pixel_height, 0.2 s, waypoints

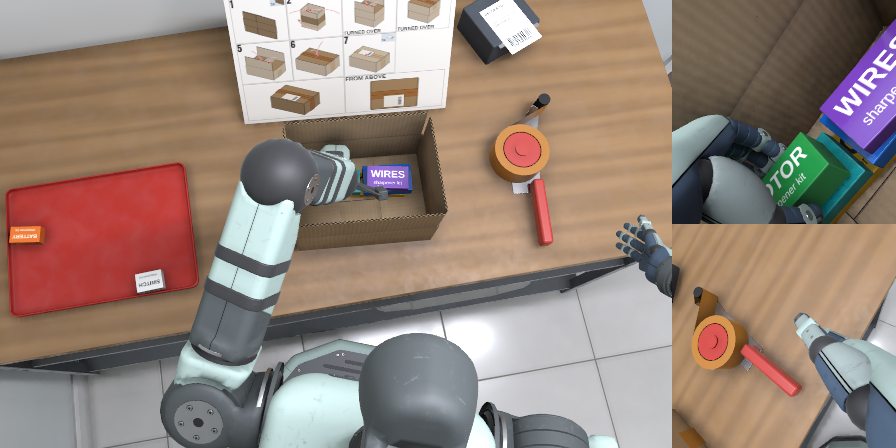R 449 1001 250, -81 36 46, 54 77 34, 24, tips 46 87 62, 22 120 82, 4 127 89, -15 121 82. L 14 1159 400, -1 99 -16, -2 -16 -99, 29, tips 13 -18 104, 18 -60 105, 3 -59 105, -11 -59 102. Base. Camera 1222, 1 97 26, 100 -1 0

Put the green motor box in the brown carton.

R605233221500500500501t500500500i500499501m500502497r500500500 L338177064500500500485t499493499i500504500m500502500r500502500 B500500500
